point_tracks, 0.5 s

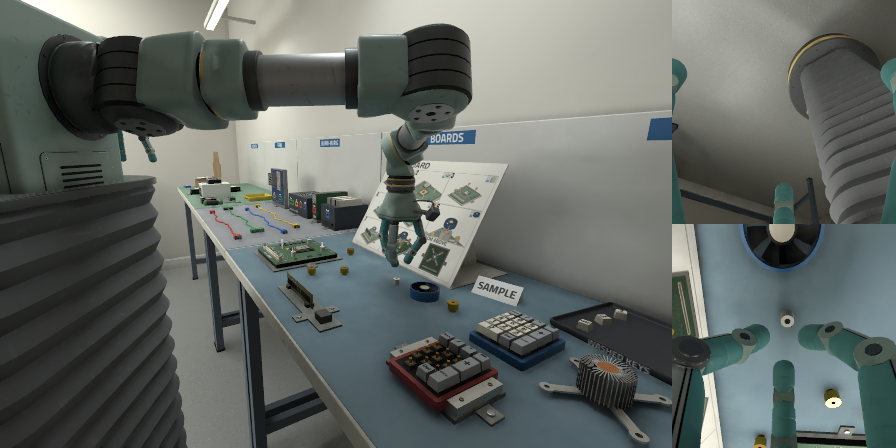R 138 76 733, 0 97 23, -100 2 -7, 26, tips 0 -21 146, 18 10 146, -18 10 146. L -554 -171 844, 1 98 22, 100 0 -1, 142, tips 0 82 147, 71 -41 147, -71 -41 147. Base. Camera 300, -1 -97 -22
0: (398.9, 203.9, 0.705)
1: (406.8, 256.7, 0.734)
2: (386.7, 257.3, 0.731)
3: (0.000, -0.021, 0.146)
4: (0.018, 0.010, 0.146)
5: (-0.018, 0.010, 0.146)
10: (112.2, 107.2, 0.818)
11: (150.8, 156.3, 0.843)
12: (88.2, 156.6, 0.845)
13: (0.000, 0.082, 0.147)
14: (0.071, -0.041, 0.147)
15: (-0.071, -0.041, 0.147)
base: (0.000, 0.000, 0.000)

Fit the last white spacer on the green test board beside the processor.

0: (398.1, 223.4, 0.713)
1: (406.3, 275.1, 0.741)
2: (386.3, 275.8, 0.738)
5: (-0.017, 0.010, 0.146)
10: (112.3, 107.2, 0.818)
11: (150.8, 156.3, 0.843)
12: (88.3, 156.6, 0.845)
